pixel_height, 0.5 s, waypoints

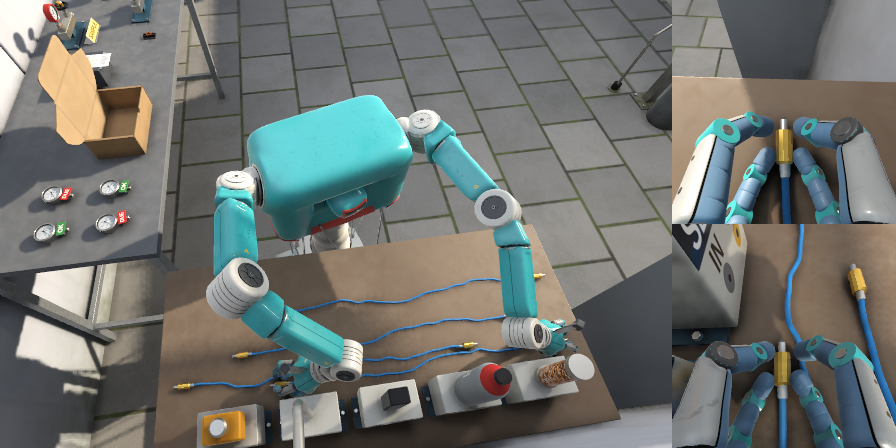R -138 1012 125, -74 66 -13, 37 57 74, 22, tips 0 -19 123, 20 0 123, 0 16 123, -21 0 123. L 581 1015 228, 75 66 7, 55 -57 -61, 25, tips 0 20 123, 20 0 123, 0 -18 123, -20 0 124. Base. Camera 1036, 0 87 49, 100 0 0

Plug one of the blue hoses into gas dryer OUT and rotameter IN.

R280380020506500501484t500510500i491500500m500492500r501500500 L558338018505500500491t500490500i490500500m500500500r501500500 B500500500
